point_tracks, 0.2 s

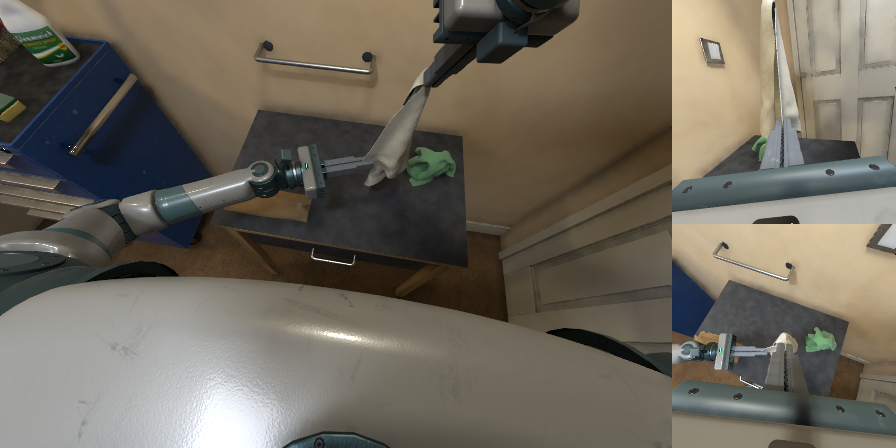R 157 -237 397, -11 -9 99, 99 -4 11, 2. L 79 -153 618, 98 -18 9, 20 89 -41, 2. Base. Camera 1471, 0 -41 -91
0: (487.0, 22.3, 0.278)
1: (426.4, 75.4, 0.396)
2: (439.5, 75.8, 0.398)
10: (319.4, 169.4, 0.607)
11: (367.8, 165.2, 0.614)
12: (365.5, 158.2, 0.623)
base: (0.000, 0.000, 0.000)

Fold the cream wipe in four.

0: (517.5, 25.3, 0.277)
1: (441.7, 80.1, 0.392)
2: (455.2, 78.4, 0.397)
10: (318.1, 163.9, 0.605)
11: (367.0, 164.7, 0.609)
12: (365.9, 158.2, 0.618)
